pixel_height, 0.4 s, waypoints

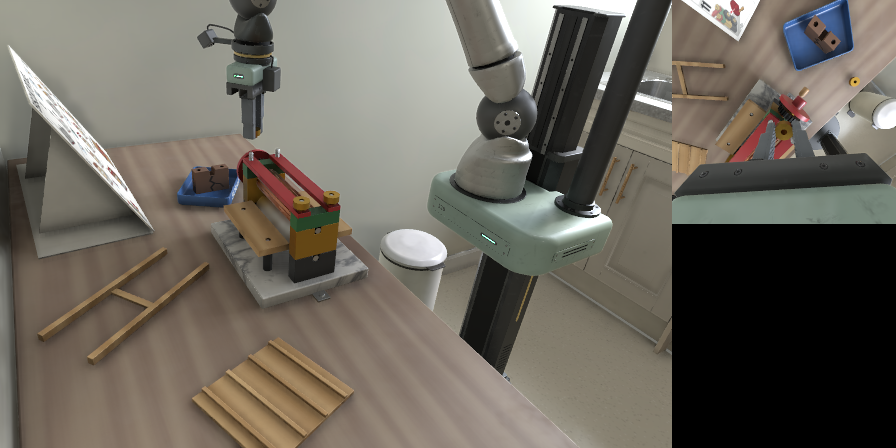R -125 306 842, 0 100 1, 26 0 97, 23. Base. Camera 506, 4 50 86, 100 -8 0

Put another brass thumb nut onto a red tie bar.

R250140187500482500477 B500500500
